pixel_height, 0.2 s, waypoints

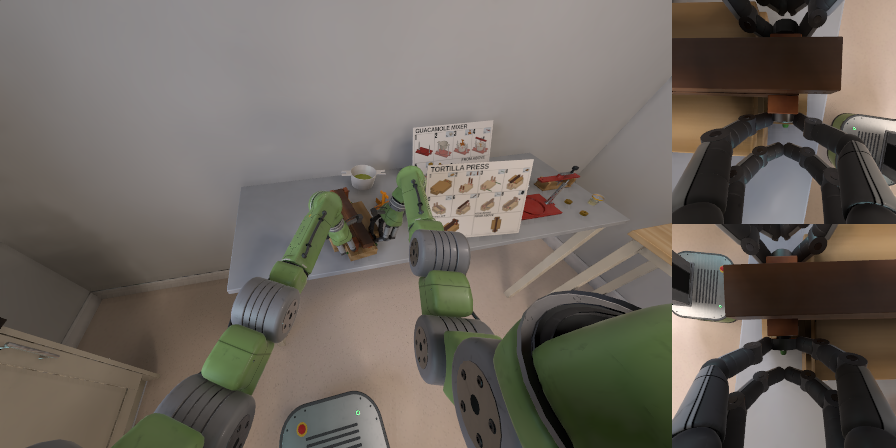R 160 661 541, -29 95 -10, -33 0 94, 21, tips 18 -18 146, 18 19 146, -18 6 142, -18 -6 142. L 38 661 497, 27 95 16, 33 6 -94, 19, tips 18 16 147, 18 -19 146, -18 -6 143, -18 6 143. Base. Camera 730, 0 74 68, 100 0 0

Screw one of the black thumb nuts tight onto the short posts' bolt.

R377235070501500501487t500499500i500499500m500500499r500500499 L345245069500500500485t500490496i503516494m500504498r500496498 B500500500
